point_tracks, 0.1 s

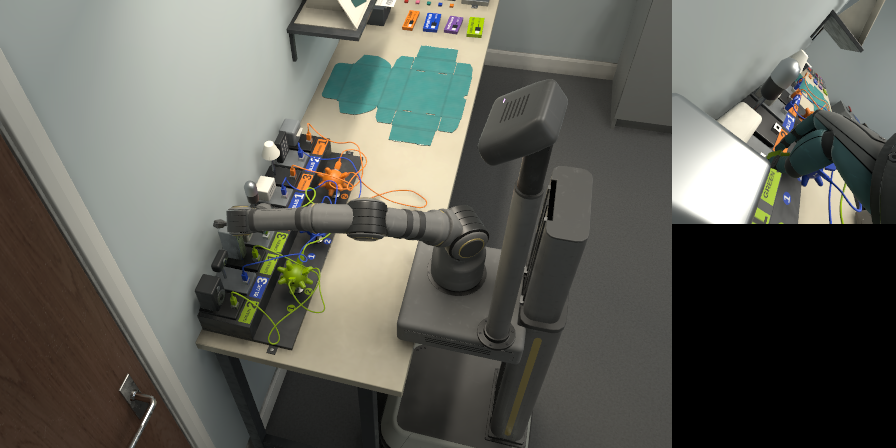R -190 9 1788, 5 55 83, 35 -79 50, 2, tips 12 28 104, 14 49 106, 6 38 52. Base. Camera 1491, -7 -64 -77
0: (257.2, 200.3, 1.688)
1: (262.1, 229.5, 1.782)
2: (265.5, 222.9, 1.794)
3: (0.012, 0.028, 0.104)
4: (0.014, 0.049, 0.106)
5: (0.006, 0.038, 0.052)
base: (0.000, 0.000, 0.000)

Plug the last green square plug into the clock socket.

0: (259.5, 204.7, 1.682)
1: (262.7, 229.8, 1.783)
2: (265.8, 223.6, 1.792)
3: (0.014, 0.038, 0.101)
4: (0.015, 0.039, 0.102)
5: (0.006, 0.038, 0.053)
